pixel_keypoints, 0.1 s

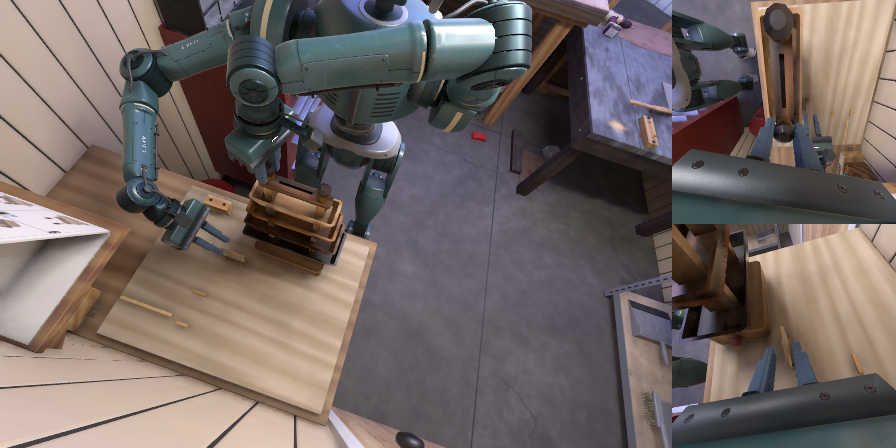R -286 52 754, 58 53 62, -30 85 -44, 24. L -126 -99 558, -12 41 90, -56 72 -41, 26. Base. Camera 828, 12 -42 -90

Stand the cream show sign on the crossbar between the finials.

L425349500426423510436415490 B500500500
